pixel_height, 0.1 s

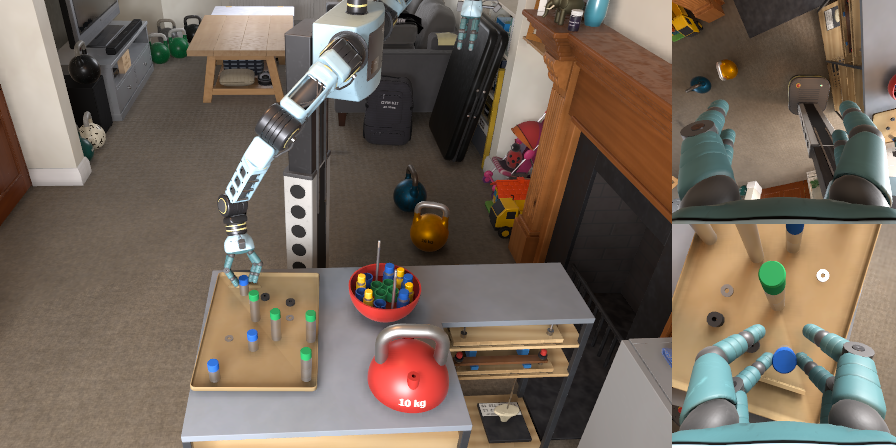R -247 1063 1285, 15 88 -46, -95 -1 -32, 38, tips 19 -27 131, 19 27 131, -19 20 132, -19 -19 132. L 451 552 1933, 0 100 0, -30 0 -96, 112, tips 19 66 131, 19 -66 131, -19 -66 131, -19 66 131. Base. Camera 1158, 1 56 83, 100 -2 0

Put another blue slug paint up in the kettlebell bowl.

R269271117500464499499t500500500i500500500m500487496r500512496 L467040606500500500500 B500500500
